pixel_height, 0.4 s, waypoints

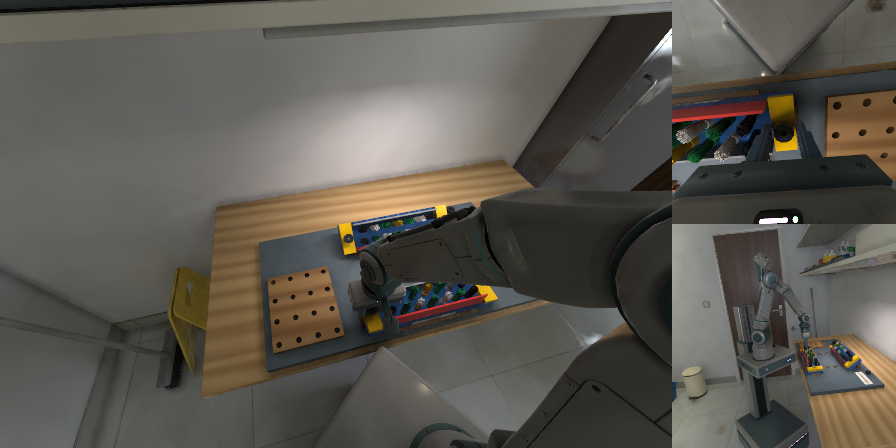R 85 595 229, 0 100 0, -98 0 -22, 35. Base. Head 40 50. Camera 670, 0 77 64, 100 0 0

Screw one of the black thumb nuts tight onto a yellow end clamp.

R370308075500490500465 B500500500
